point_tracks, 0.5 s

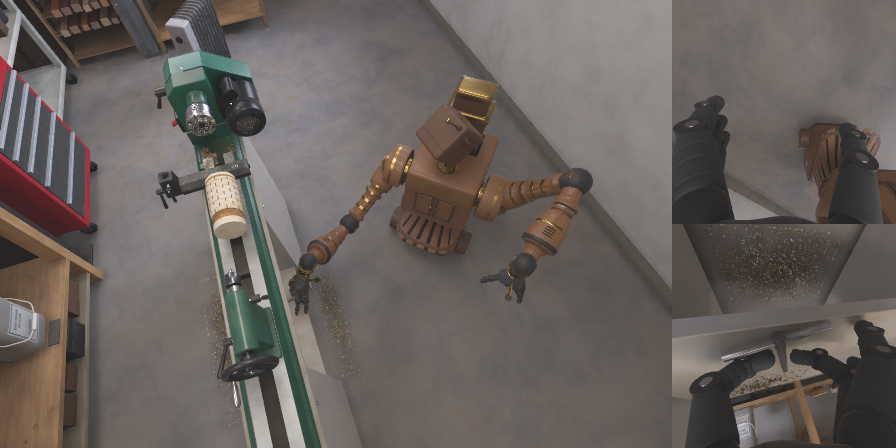R -196 350 1748, -32 79 52, 46 61 -64, 15, tips 0 -19 129, 23 83 142, 0 14 131, -23 83 142. L 656 253 1475, 6 50 87, -89 -36 27, 126, tips 0 76 145, 23 -74 147, 0 -74 147, -23 -74 147. Camera 1682, -6 -50 -87
0: (300.1, 279.5, 1.685)
1: (291.8, 295.0, 1.759)
2: (294.7, 300.5, 1.737)
3: (0.000, -0.019, 0.129)
4: (0.023, 0.083, 0.142)
5: (0.000, 0.014, 0.131)
6: (-0.023, 0.083, 0.142)
10: (511.6, 275.7, 1.371)
11: (482.5, 279.6, 1.495)
12: (520.0, 294.7, 1.455)
13: (0.000, 0.076, 0.145)
14: (0.023, -0.074, 0.147)
15: (0.000, -0.074, 0.147)
16: (-0.023, -0.074, 0.147)

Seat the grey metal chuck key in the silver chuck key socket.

0: (298.2, 280.9, 1.676)
1: (290.9, 294.2, 1.762)
2: (295.0, 302.0, 1.733)
3: (0.000, -0.024, 0.129)
4: (0.023, 0.102, 0.130)
5: (0.000, 0.022, 0.131)
6: (-0.023, 0.102, 0.130)
10: (511.6, 275.8, 1.371)
11: (482.6, 279.6, 1.494)
12: (520.0, 294.8, 1.455)
